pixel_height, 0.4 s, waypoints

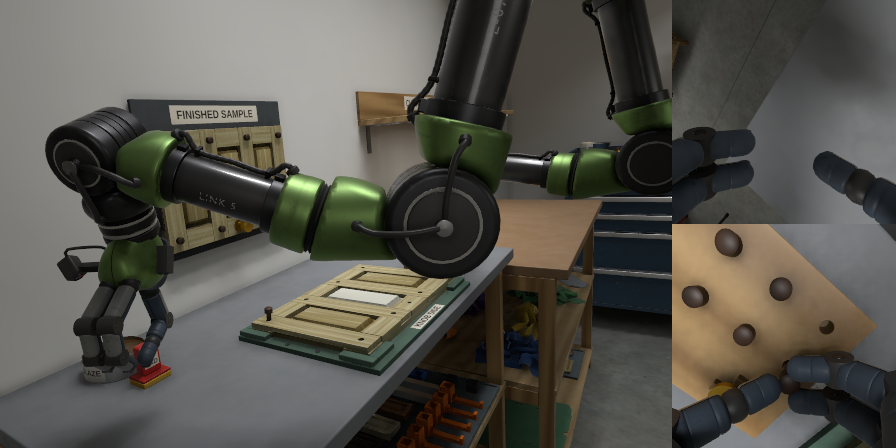R 211 292 1021, -2 100 7, 20 7 -98, 3, tips 0 -11 129, 12 11 130, -12 9 130. L -241 227 449, -3 93 -38, 8 38 92, 36, tips 0 27 129, 12 -26 130, -12 -26 131. Base. Camera 320, -2 19 98, 100 9 0

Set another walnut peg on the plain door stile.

R434250035496500499497t500504498i500497498m500498499 L131369092t500500500i500500500m500500500 B500500500
